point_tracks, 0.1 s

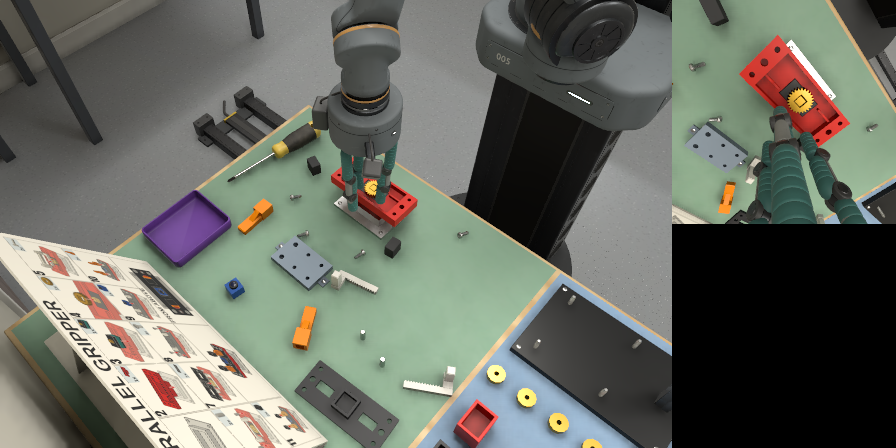R 45 -49 915, 3 58 81, 68 -61 41, 38. Base. Camera 809, -3 -57 -82
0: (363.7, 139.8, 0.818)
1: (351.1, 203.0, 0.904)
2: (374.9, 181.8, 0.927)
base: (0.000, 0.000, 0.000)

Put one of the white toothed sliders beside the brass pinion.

0: (348.7, 170.0, 0.791)
1: (339.3, 232.5, 0.876)
2: (360.2, 209.4, 0.901)
